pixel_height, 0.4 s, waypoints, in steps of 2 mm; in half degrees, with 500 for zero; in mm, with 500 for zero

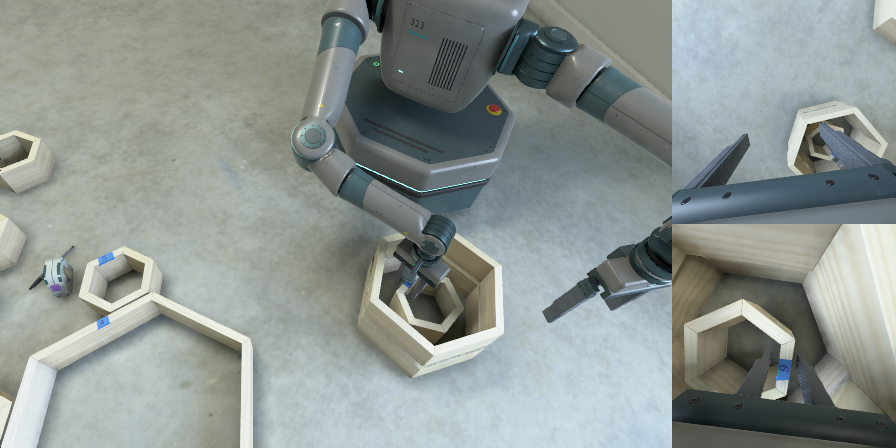R 284 942 456, 0 100 0, -73 0 69, 45. L 529 645 284, 0 100 0, -98 0 -21, 128. Camera 1005, 8 82 57, 100 -10 0

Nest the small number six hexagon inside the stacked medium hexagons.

R408283042500500500500 L582307180
